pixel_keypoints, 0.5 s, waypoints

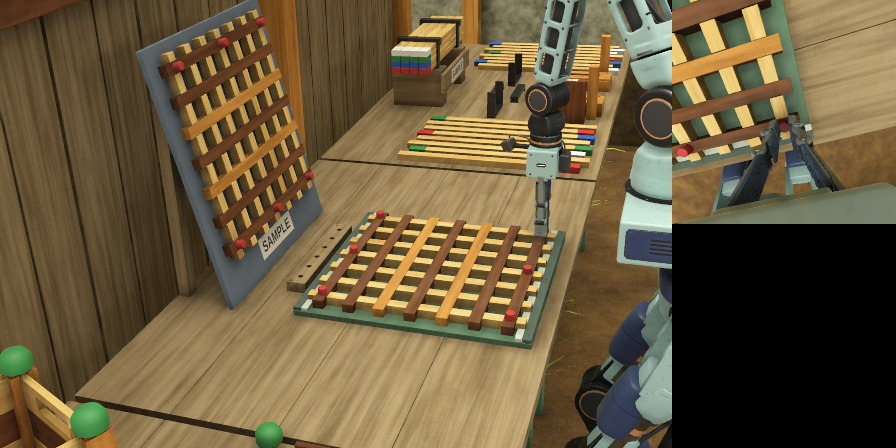R 435 1 1890, 5 91 42, 35 -41 84, 16. Base. Camera 873, -6 -91 -42

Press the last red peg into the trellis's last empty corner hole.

R705418499702501501704493497 B500500500
